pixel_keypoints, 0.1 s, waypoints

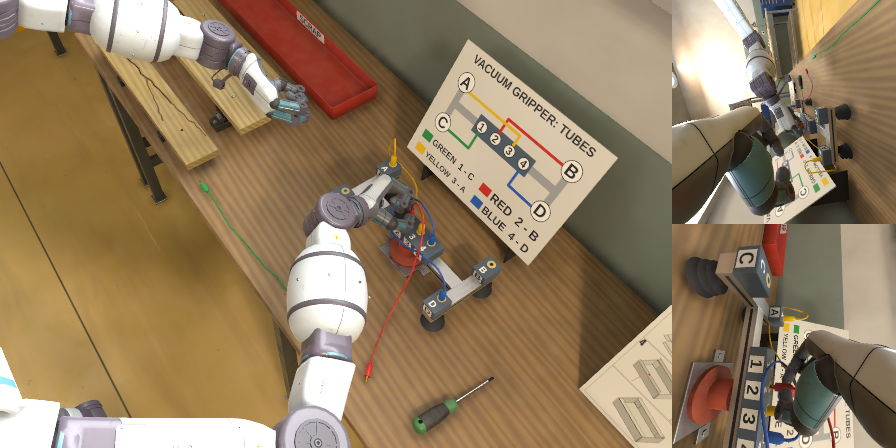R 173 -24 1344, 83 35 43, 13 -87 47, 0, tips 24 43 134, 27 70 136, 9 56 79. L -60 -267 1387, 90 14 41, -17 -75 64, 9, tips 24 -37 133, 26 -79 135, 9 -55 93. Camera 1229, 0 -56 -83

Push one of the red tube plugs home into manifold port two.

R533453501576489501577478501t501512495i502489494m500500500 L423307500472319499474329502t500500500i500500500m500500500
